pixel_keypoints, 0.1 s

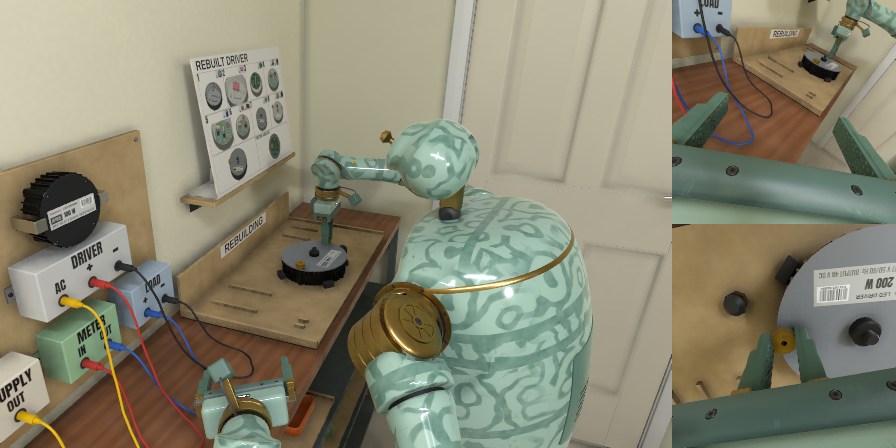R -25 38 1399, -3 91 40, -26 38 -89, 23. L -140 233 778, -16 -22 96, 98 -14 13, 110. Base. Camera 677, 3 -92 -40

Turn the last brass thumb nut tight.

R491460500493513503488524496 L410787500 B500500500
